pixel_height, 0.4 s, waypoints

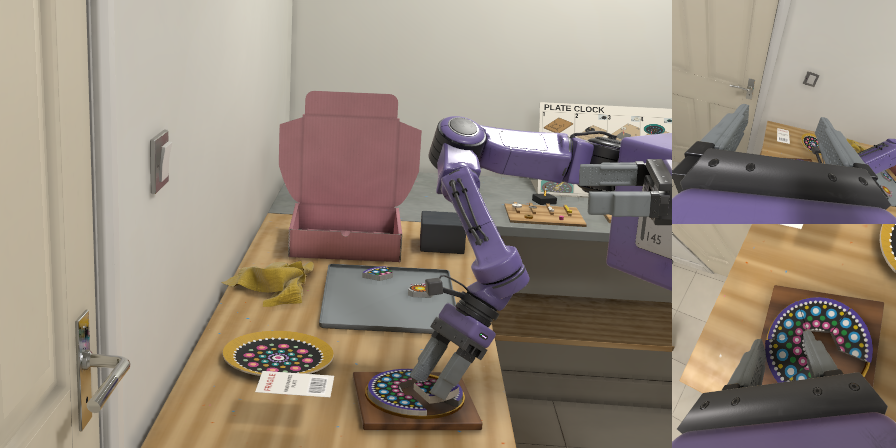R 179 680 1452, -51 82 -25, -44 0 90, 54. L 347 302 1247, -99 7 12, 11 -12 99, 94. Camera 742, 1 28 96, 100 -4 0

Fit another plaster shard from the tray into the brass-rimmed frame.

R430386055499504500490 L592187440500500500500
